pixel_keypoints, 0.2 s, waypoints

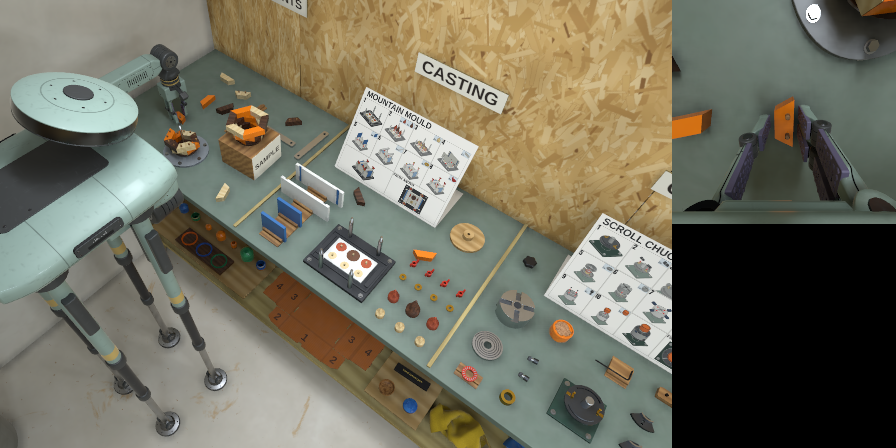R -588 -413 1868, -5 59 81, -70 55 -45, 35. Base. Camera 1318, 5 -59 -81

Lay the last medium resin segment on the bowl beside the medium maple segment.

R336297501
